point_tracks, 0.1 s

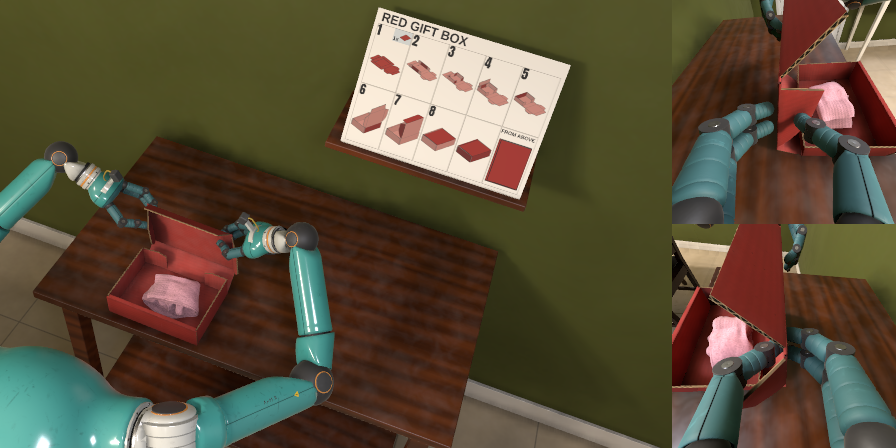R -261 39 1668, -80 3 59, 36 -77 53, 0, tips 0 -6 144, 12 7 146, -12 7 146. L -447 -15 1702, 75 58 30, -36 75 -56, 21, tips 0 19 145, 12 -19 147, -12 -19 147. Base. Camera 1455, 13 -66 -74
0: (260.8, 239.0, 1.597)
1: (220.4, 243.4, 1.663)
2: (224.2, 236.6, 1.673)
3: (0.000, -0.006, 0.144)
4: (0.012, 0.007, 0.146)
5: (-0.012, 0.007, 0.146)
10: (103.1, 186.2, 1.667)
11: (141.8, 223.1, 1.691)
12: (150.6, 210.2, 1.714)
13: (0.000, 0.019, 0.145)
14: (0.012, -0.019, 0.147)
15: (-0.012, -0.019, 0.147)
base: (0.000, 0.000, 0.000)

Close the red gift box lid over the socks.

0: (260.5, 238.9, 1.597)
1: (220.1, 243.3, 1.663)
2: (223.9, 236.5, 1.673)
3: (0.000, 0.022, 0.125)
4: (0.012, -0.016, 0.133)
5: (-0.012, -0.017, 0.133)
10: (110.7, 188.8, 1.665)
11: (149.3, 225.9, 1.688)
12: (158.2, 212.5, 1.712)
13: (0.000, 0.020, 0.145)
